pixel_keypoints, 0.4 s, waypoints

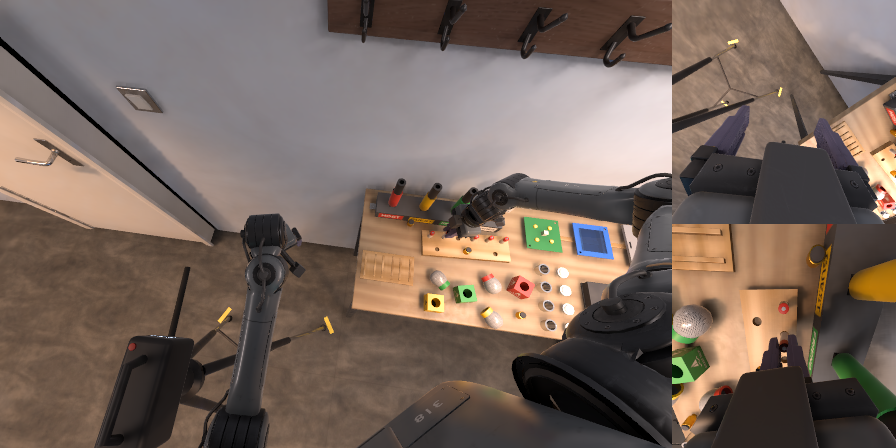R 381 27 950, -15 37 92, -8 -93 36, 13. L -150 71 752, -6 26 96, 85 -49 19, 94. Base. Camera 967, 0 -36 -93

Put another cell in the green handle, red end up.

R662441332635474357635464354 L436524500 B500500500
